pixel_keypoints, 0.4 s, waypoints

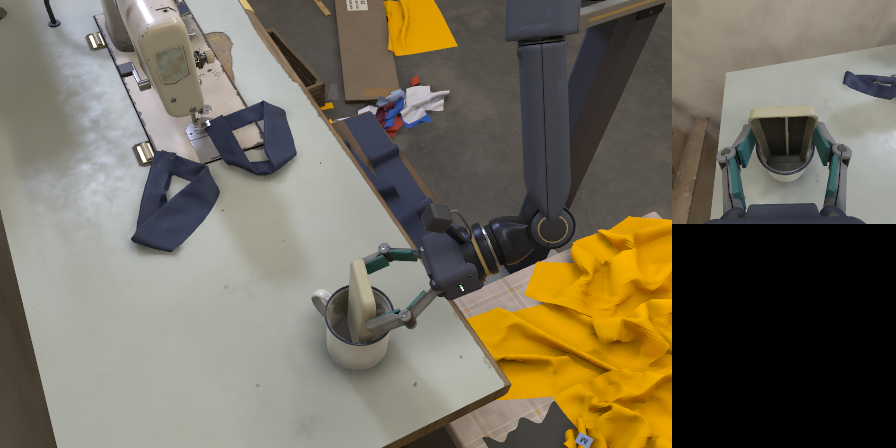R 39 88 811, -89 39 21, -20 -78 60, 70. Camera 812, 1 -61 -79

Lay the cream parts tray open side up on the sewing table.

R625537481540639485525555479
